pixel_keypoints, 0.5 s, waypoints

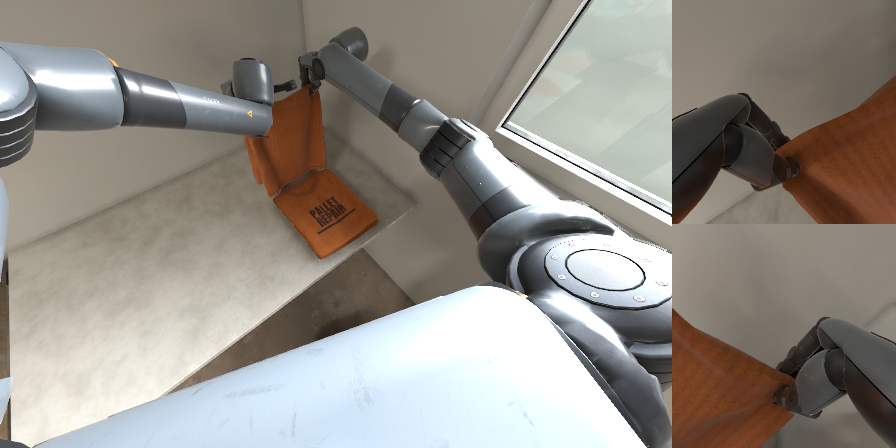R -89 -425 703, -24 28 93, -59 -81 9, 2, tips 12 32 123, 24 49 124, 6 52 125, -13 48 121. L -248 -311 634, -20 28 94, 59 80 -11, 2, tips 19 -33 124, 24 -52 126, 6 -52 125, -13 -48 121. Base. Head -18 58. Camera 731, 0 -53 -85

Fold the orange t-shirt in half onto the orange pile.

R483265527477318523475313522t511541479i498476487m500486492r501494497 L413304529420357525418353523t504458478i498528485m500512493r500500500 B500500500
